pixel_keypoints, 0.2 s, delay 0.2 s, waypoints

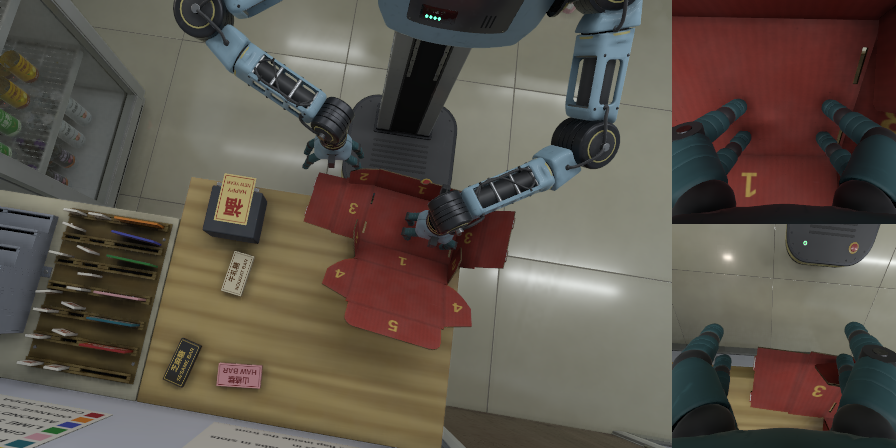R -6 -156 1088, 0 21 98, 100 7 -2, 112, tips 18 -66 131, 19 66 131, -19 65 131, -19 -66 131. L 218 26 1073, 0 22 98, 96 27 -6, 70, tips 19 43 129, 19 -43 129, -19 -43 129, -19 43 129. Base. Camera 1919, 0 -22 -98

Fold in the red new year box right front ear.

R503419474477455472529435480t500500500i500501501m500501500r500500500 L599499509608523507569507508t500498500i500497501m500500500r500499500 B500499500
